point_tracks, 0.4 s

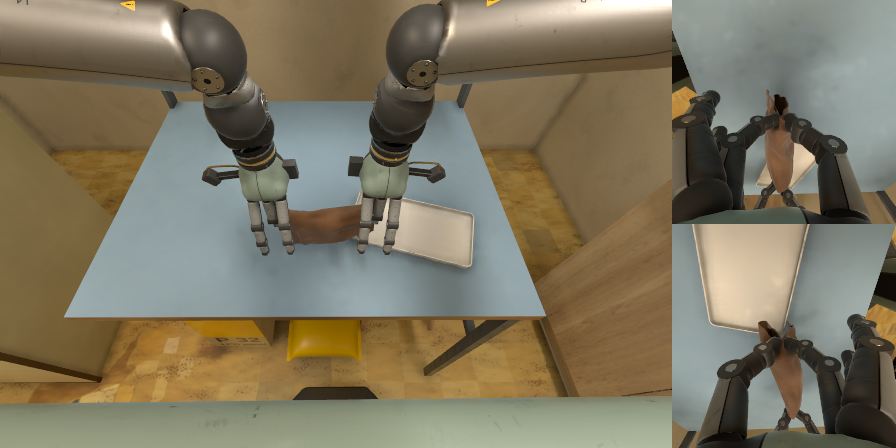R 70 -23 580, -7 57 82, -1 82 -57, 0, tips 0 -11 145, 23 77 146, 0 6 147, -23 78 145. L -105 -24 579, 8 52 85, 0 -85 52, 0, tips 0 7 145, 23 -78 145, 0 -10 146, -23 -78 145. Base. Camera 576, 0 -57 -82
0: (384.0, 165.4, 0.482)
1: (371.1, 206.7, 0.586)
2: (371.7, 215.1, 0.574)
3: (0.000, -0.011, 0.145)
4: (0.023, 0.077, 0.146)
5: (0.000, 0.006, 0.147)
6: (-0.023, 0.078, 0.145)
10: (261.8, 168.1, 0.477)
11: (280.3, 206.3, 0.584)
12: (279.3, 215.1, 0.573)
13: (0.000, 0.007, 0.145)
14: (0.023, -0.078, 0.145)
15: (0.000, -0.010, 0.146)
16: (-0.023, -0.078, 0.145)
base: (0.000, 0.000, 0.000)

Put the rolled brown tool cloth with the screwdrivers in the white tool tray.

0: (419.8, 158.8, 0.492)
1: (401.3, 200.0, 0.597)
2: (401.4, 208.3, 0.585)
3: (0.000, 0.018, 0.129)
4: (0.023, 0.078, 0.145)
5: (0.000, -0.034, 0.118)
10: (299.0, 153.6, 0.497)
11: (311.3, 193.4, 0.603)
12: (310.0, 201.6, 0.593)
13: (0.000, -0.019, 0.129)
15: (0.000, 0.028, 0.121)
